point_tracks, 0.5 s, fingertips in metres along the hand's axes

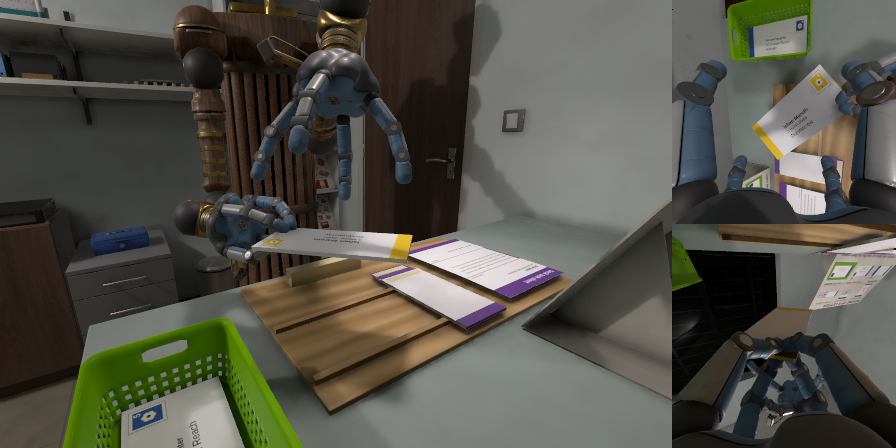R -88 14 561, 82 10 -56, 36 -85 38, 5, tips 0 -13 176, 11 -3 176, -1 12 176, -12 1 176. L -13 -76 468, -10 98 -15, -96 -5 27, 195, tips 0 110 178, 110 0 179, 0 -109 179, -110 0 179. Base. Camera 330, -2 -96 -26
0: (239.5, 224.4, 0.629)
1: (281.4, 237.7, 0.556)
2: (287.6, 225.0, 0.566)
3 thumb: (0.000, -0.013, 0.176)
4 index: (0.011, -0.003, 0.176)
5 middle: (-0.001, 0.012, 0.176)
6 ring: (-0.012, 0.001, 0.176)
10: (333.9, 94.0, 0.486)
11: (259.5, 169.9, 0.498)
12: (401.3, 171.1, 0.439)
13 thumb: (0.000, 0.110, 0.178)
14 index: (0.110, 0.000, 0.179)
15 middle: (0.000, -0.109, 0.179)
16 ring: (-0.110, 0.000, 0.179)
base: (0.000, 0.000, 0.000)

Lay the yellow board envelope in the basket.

0: (236.6, 223.8, 0.621)
1: (277.1, 237.5, 0.547)
2: (282.4, 227.4, 0.554)
3 thumb: (-0.007, 0.017, 0.152)
4 index: (-0.024, 0.019, 0.146)
5 middle: (0.016, -0.027, 0.140)
6 ring: (0.024, -0.020, 0.143)
10: (344.8, 104.2, 0.534)
11: (289.1, 178.4, 0.534)
12: (407.0, 165.1, 0.478)
13 thumb: (0.000, 0.095, 0.179)
14 index: (0.095, 0.000, 0.179)
15 middle: (0.000, -0.094, 0.179)
16 ring: (-0.093, 0.000, 0.179)
